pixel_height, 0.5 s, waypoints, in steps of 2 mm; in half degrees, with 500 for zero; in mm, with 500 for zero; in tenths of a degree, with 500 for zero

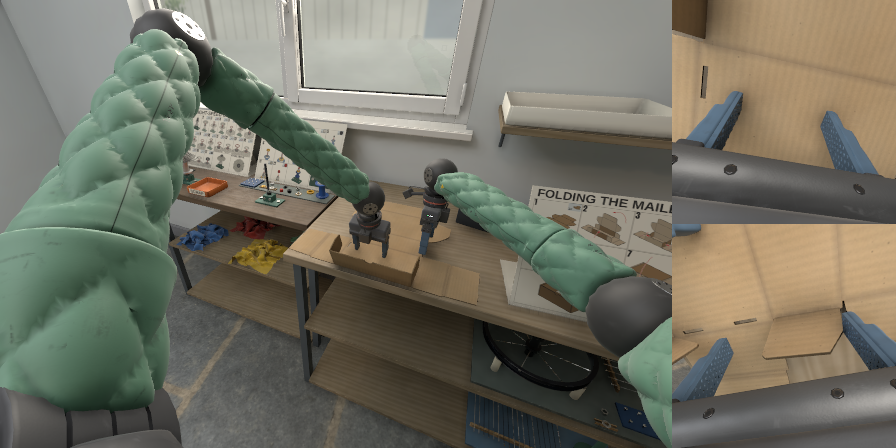R 274 515 736, -5 99 -10, 44 11 89, 110. L 107 549 741, 11 97 23, 90 0 -44, 79. Base. Camera 1326, 0 52 85, 100 0 0

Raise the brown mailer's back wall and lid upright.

R425237423500500501500 L370251383500500500500 B500500500
